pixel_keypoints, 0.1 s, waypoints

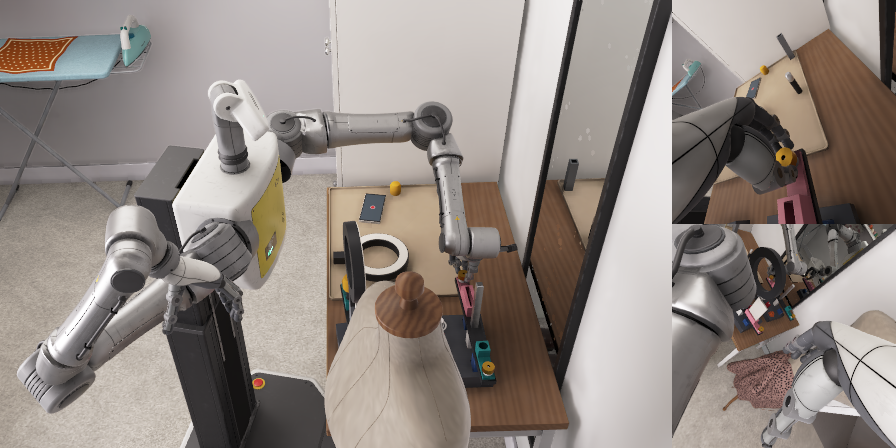R -247 168 1263, -5 88 48, 88 -19 43, 104, tips 9 -10 133, 25 112 135, 7 113 135, -11 113 131. L 353 136 1908, 4 77 63, 26 60 -75, 22, tips 15 -32 133, 26 -69 135, 6 -71 135, -11 -47 60. Base. Camera 1515, -4 -76 -65

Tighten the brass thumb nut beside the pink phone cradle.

R362552500331648500396623500t500500500i500500500m500500500r500500500 L630523500629577503626567497t500490498i499503499m500505498r500501500 B500500500
